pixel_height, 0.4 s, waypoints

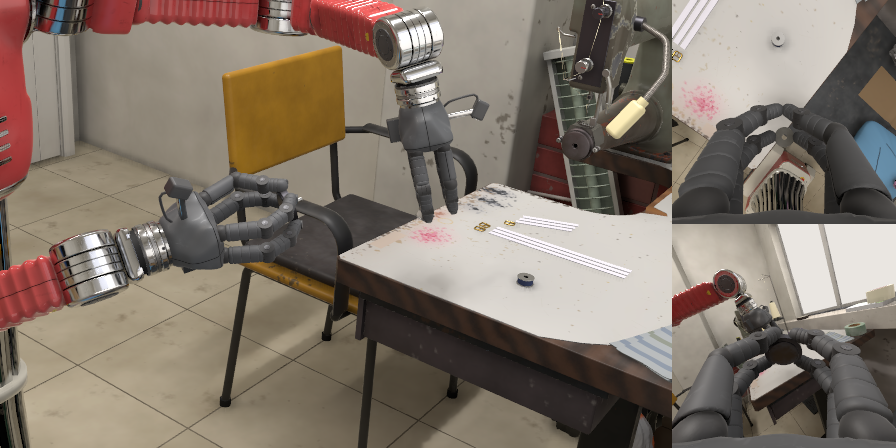R -31 432 1002, 89 -22 40, 45 29 -84, 8, tips 21 -10 143, 18 14 144, -18 20 146, -18 -21 146. L 179 493 1174, 28 96 -11, 0 -11 -99, 0, tips 18 4 146, 18 -8 146, -18 -17 147, -18 19 146. Camera 608, 3 41 91, 100 -7 0

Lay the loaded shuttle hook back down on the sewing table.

R283203175500500500492t498518490i500467479m500462480r500540478 L395185172488487555501t500497499i500505498m500505499r500495499
